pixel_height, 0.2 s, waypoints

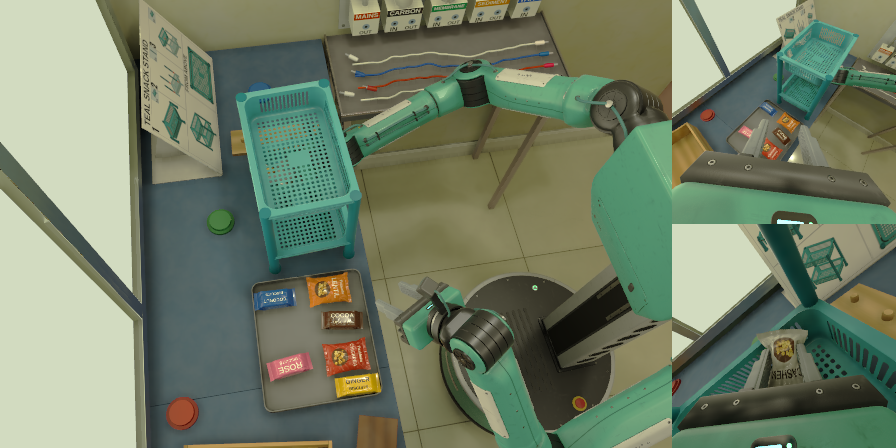R -126 1340 785, -89 45 -7, 12 38 92, 37. L 131 989 330, -52 66 54, 77 9 64, 45. Base. Camera 1433, 3 90 43, 100 -3 0

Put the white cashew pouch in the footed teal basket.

R279176060535480479499 L393296444500500501500 B500500500
